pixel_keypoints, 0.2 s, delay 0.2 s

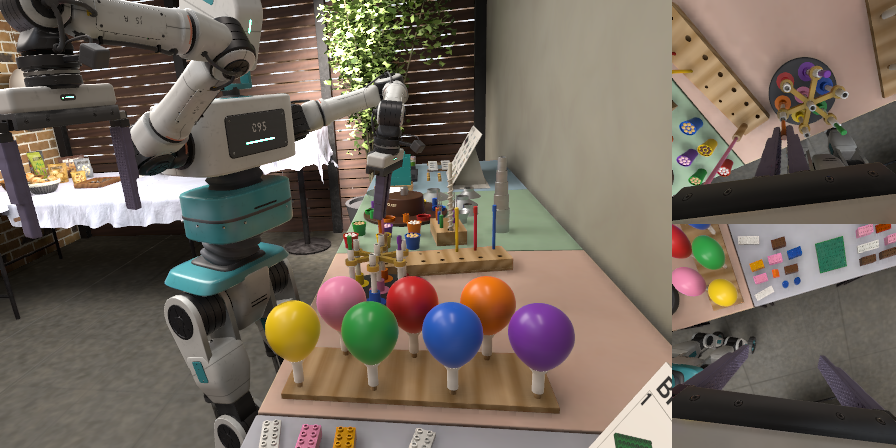R -339 -15 633, 8 95 29, -56 28 -78, 128. L 115 -27 1220, -7 93 37, -48 30 -82, 10. Base. Camera 550, -8 -95 -29

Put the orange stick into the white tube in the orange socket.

L548423505542491507545487500 B500500500
